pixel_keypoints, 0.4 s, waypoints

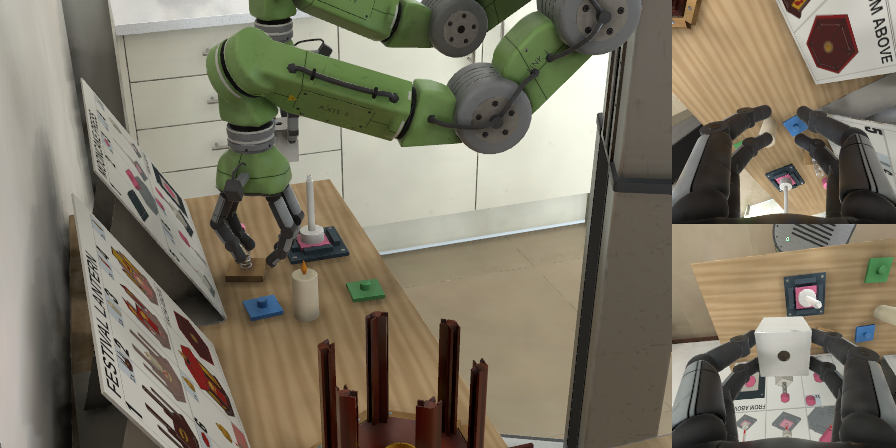R -95 -156 1470, 1 89 46, 19 45 -87, 51, tips 19 -34 146, 18 33 146, -18 33 146, -18 -33 146. L -102 33 1201, 3 89 46, -97 -9 23, 27, tips 18 21 146, 18 -22 146, -18 -21 146, -18 21 146. Base. Camera 721, -3 -89 -45

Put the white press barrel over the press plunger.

R467266473468365470473384478t500513498i500481496m500482496r500519496 L417413500409533499438538500t500499500i500500500m500500500r500500500 B501500500
